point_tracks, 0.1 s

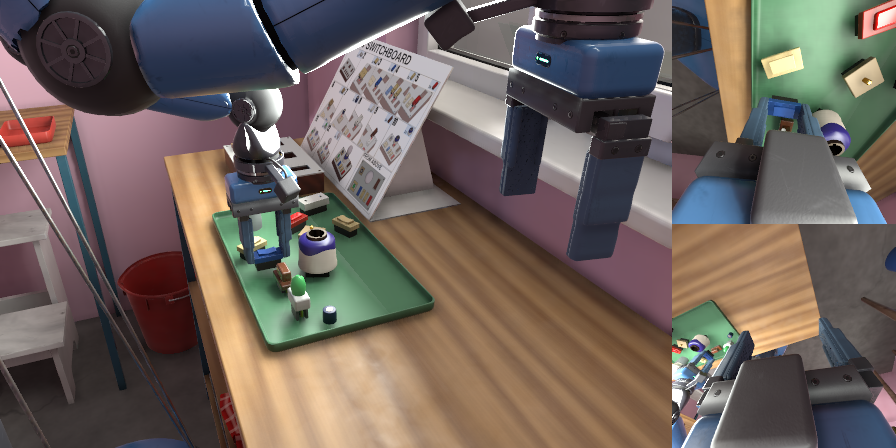R 160 -13 401, 2 89 46, 17 46 -87, 94. L -105 39 818, 2 89 46, 94 -17 30, 44. Base. Camera 457, -2 -89 -46
0: (582.1, 36.5, 0.345)
1: (515.3, 176.5, 0.451)
2: (595.5, 243.4, 0.351)
10: (259.4, 175.0, 0.763)
11: (286.1, 244.8, 0.828)
12: (244.9, 252.7, 0.808)
base: (0.000, 0.000, 0.000)

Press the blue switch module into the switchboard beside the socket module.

0: (581.9, 36.3, 0.345)
1: (515.2, 176.4, 0.451)
2: (595.4, 243.2, 0.351)
10: (257.1, 151.5, 0.753)
11: (281.1, 224.6, 0.816)
12: (245.9, 230.9, 0.800)
